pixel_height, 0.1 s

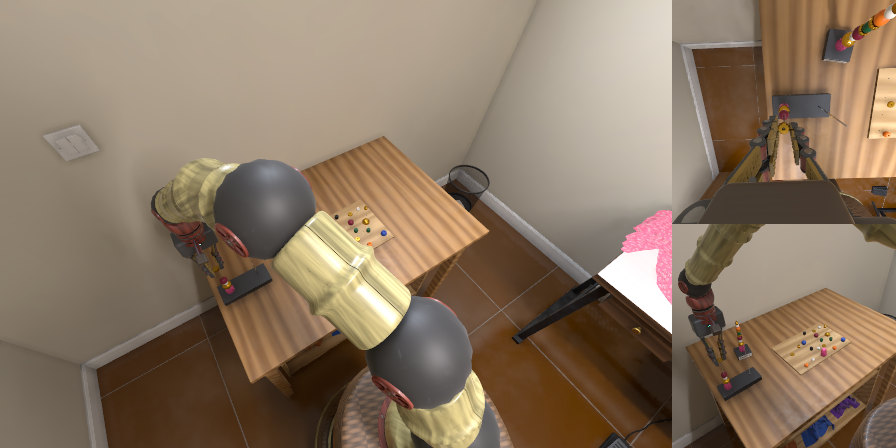R -346 784 412, 0 100 0, 84 0 54, 18. Base. Camera 977, 0 81 58, 100 -1 0

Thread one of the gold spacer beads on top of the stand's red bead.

R215267179500500500491 B500500500
